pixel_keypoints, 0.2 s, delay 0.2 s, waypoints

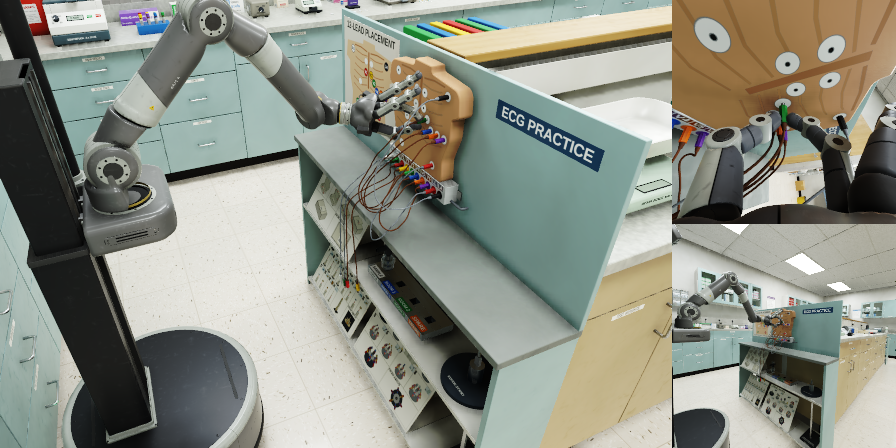R 213 -280 1350, 99 12 -5, 2 -58 -82, 5, tips 0 -15 175, 30 126 156, 0 13 177, -30 127 155. Base. Camera 1580, -2 -83 -56

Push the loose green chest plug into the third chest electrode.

R537336503580346500582340505t500525487i500502498m500460475r500499501 B500500500
